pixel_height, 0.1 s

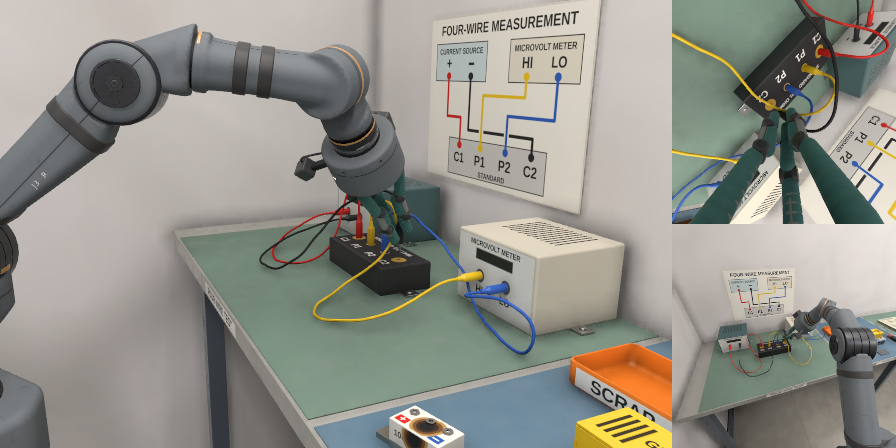R 93 234 906, 33 75 57, -55 -33 76, 14. Base. Camera 333, 0 24 97, 100 0 0

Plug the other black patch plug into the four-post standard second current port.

R395230095500500500486
